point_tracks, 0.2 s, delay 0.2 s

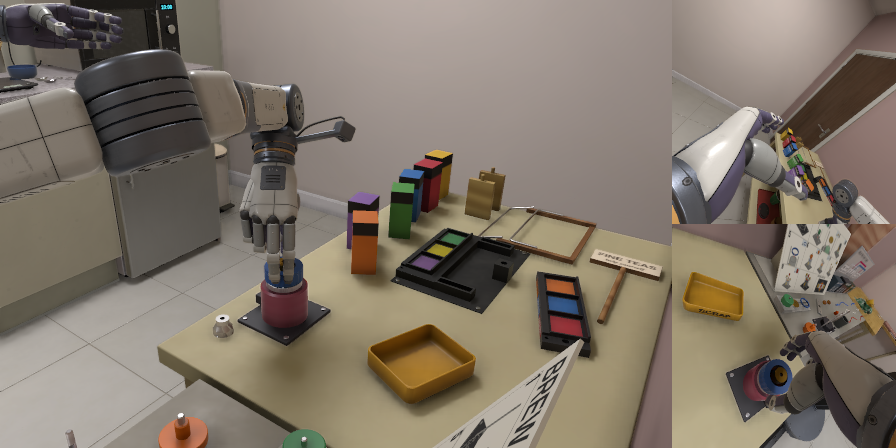R -76 52 770, -2 91 42, 2 42 -91, 66, tips 15 6 124, 24 88 125, 6 88 125, -10 40 66, -22 38 60. L -418 -336 912, 93 31 -20, -33 45 -83, 96, tips 15 12 123, 21 -106 124, 4 -106 125, -13 -107 122, -28 -104 102. Camera 471, 2 -91 -42
0: (281.1, 180.9, 0.720)
1: (284.8, 245.4, 0.809)
2: (280.6, 274.0, 0.731)
3: (0.015, 0.006, 0.124)
4: (0.024, 0.088, 0.125)
5: (0.006, 0.088, 0.125)
6: (-0.010, 0.040, 0.066)
7: (-0.022, 0.038, 0.060)
10: (33.9, 11.3, 0.936)
11: (65.8, 32.0, 0.864)
12: (113.9, 22.6, 0.960)
13: (0.015, 0.012, 0.123)
14: (0.021, -0.106, 0.124)
15: (0.004, -0.106, 0.125)
16: (-0.013, -0.107, 0.122)
17: (-0.028, -0.104, 0.102)

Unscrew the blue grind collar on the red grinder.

0: (281.0, 189.0, 0.725)
1: (284.8, 254.6, 0.808)
2: (280.8, 278.5, 0.744)
3: (0.015, 0.014, 0.124)
4: (0.024, 0.078, 0.125)
5: (0.006, 0.079, 0.125)
6: (-0.010, 0.040, 0.067)
7: (-0.022, 0.039, 0.060)
10: (33.8, 11.3, 0.936)
11: (65.7, 32.0, 0.864)
12: (113.8, 22.6, 0.960)
